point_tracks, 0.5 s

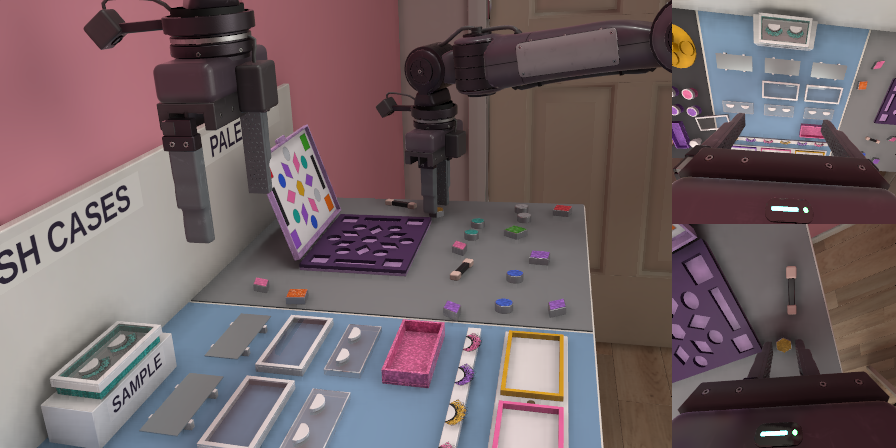R 158 -36 1127, 7 94 34, 54 -32 77, 32. L -87 -19 597, 7 94 35, 29 -35 89, 110. Base. Camera 391, -7 -94 -35
0: (433.6, 125.2, 1.086)
1: (428.0, 205.3, 1.106)
2: (442.5, 195.3, 1.147)
10: (212.1, 53.7, 0.555)
11: (260.4, 177.0, 0.655)
12: (195.1, 228.0, 0.539)
base: (0.000, 0.000, 0.000)

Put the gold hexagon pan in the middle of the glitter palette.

0: (433.6, 129.2, 1.088)
1: (430.1, 207.4, 1.115)
2: (440.2, 200.4, 1.143)
10: (212.0, 53.8, 0.555)
11: (260.4, 177.0, 0.655)
12: (195.1, 228.1, 0.539)
